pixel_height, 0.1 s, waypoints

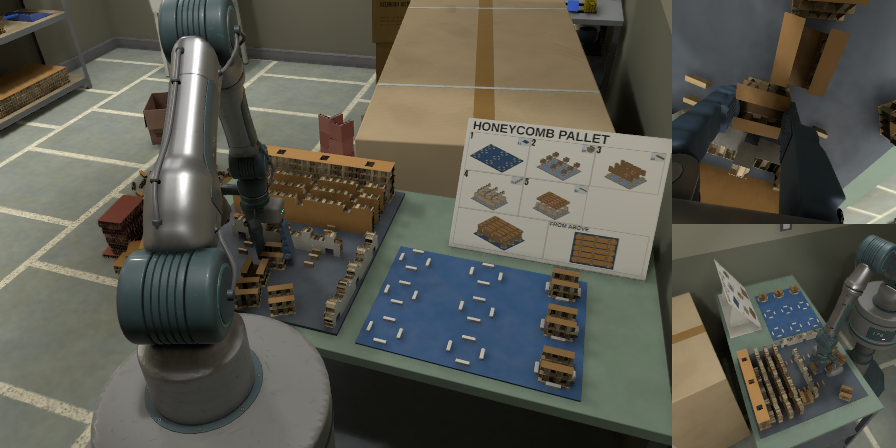R -215 835 1054, 0 100 0, -98 0 20, 54. Base. Camera 872, -3 58 81, 100 5 0

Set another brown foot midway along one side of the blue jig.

R262249045500500500493 B500500500
